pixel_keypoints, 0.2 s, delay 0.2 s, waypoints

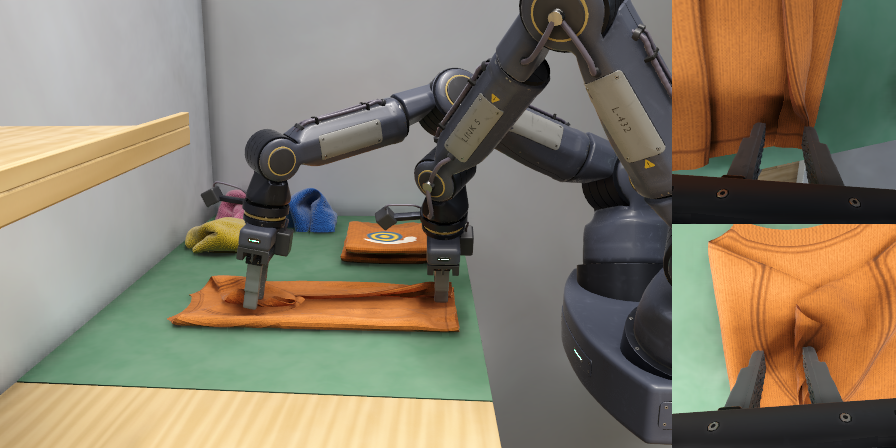R -127 111 1101, -15 95 27, 12 -25 96, 34. L 168 98 1133, 7 78 63, 10 -63 77, 34. Base. Camera 1192, -2 -97 -25

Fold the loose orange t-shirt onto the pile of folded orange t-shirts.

R424500481411621481419602482 L605506482603576483604612483 B500500500
